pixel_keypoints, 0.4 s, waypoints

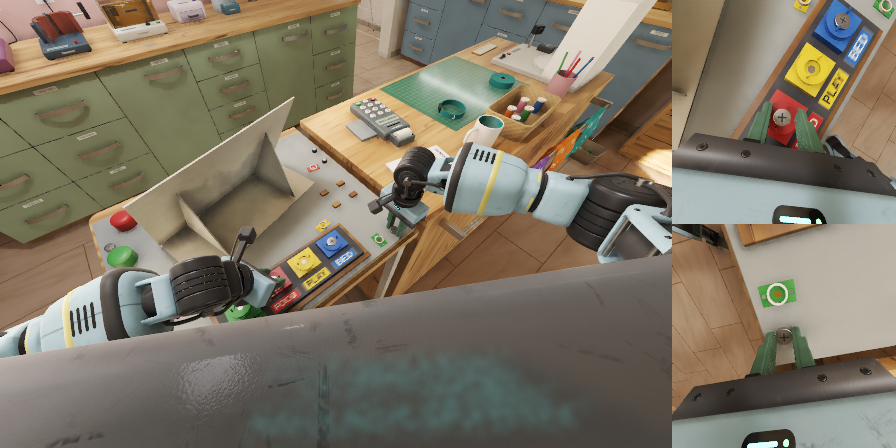R 160 11 689, -1 59 81, -64 -63 45, 23. L -141 120 567, 26 15 95, 86 41 -30, 33. Base. Head -9 54. Camera 598, 0 -59 -81

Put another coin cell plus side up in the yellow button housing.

R562442415557498430547486426 L379562385430570408411552410 B500500500
